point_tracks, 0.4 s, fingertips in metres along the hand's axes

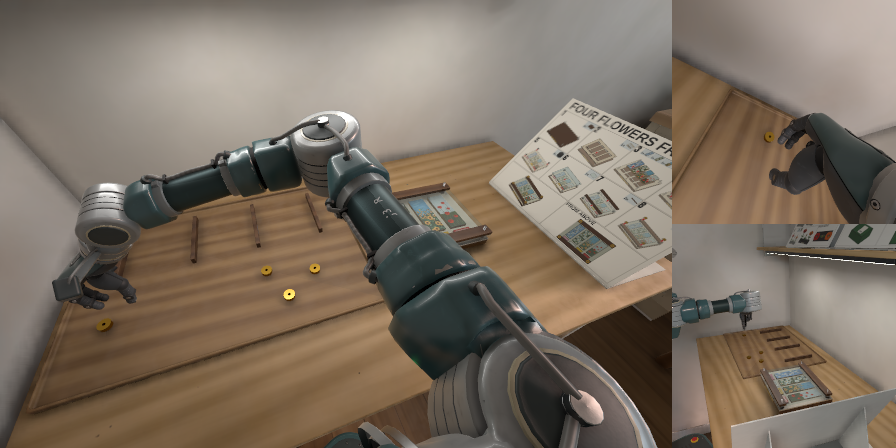R -417 142 500, 1 70 72, -100 7 -5, 39, tips 15 20 124, 24 74 125, 6 74 125, -10 40 66, -21 39 59. Base. Head -38 46. Camera 557, 0 -69 -72
0: (66.6, 260.2, 0.414)
1: (129.8, 296.9, 0.502)
2: (97.5, 299.3, 0.499)
3 thumb: (0.015, 0.020, 0.124)
4 index: (0.024, 0.074, 0.125)
5 middle: (0.006, 0.074, 0.125)
6 ring: (-0.010, 0.040, 0.066)
7 little: (-0.021, 0.039, 0.059)
base: (0.000, 0.000, 0.000)
head: (-0.662, 0.804)

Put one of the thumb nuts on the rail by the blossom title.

0: (40.6, 282.8, 0.431)
1: (106.7, 312.5, 0.522)
2: (73.5, 318.2, 0.514)
5 middle: (0.006, 0.073, 0.125)
